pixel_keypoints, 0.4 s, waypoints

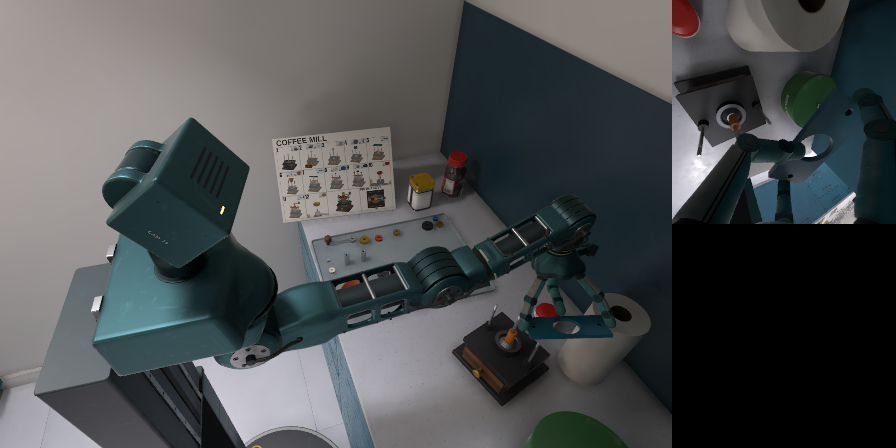R 471 188 847, 16 96 25, -19 28 -94, 116, tips 0 17 132, 79 46 150, -78 45 150. Base. Camera 991, -4 -73 -68

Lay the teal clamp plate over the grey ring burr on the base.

R722544500713596502706639546t500499500i486492506m515492506 B500500500
